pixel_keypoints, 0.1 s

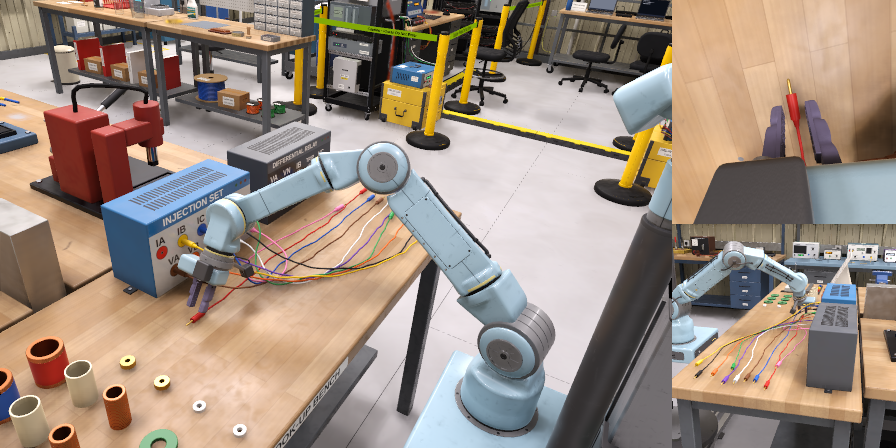R -277 168 1038, -33 94 5, -85 -32 42, 22. Camera 1596, 6 -87 -50

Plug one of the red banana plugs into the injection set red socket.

R384548507
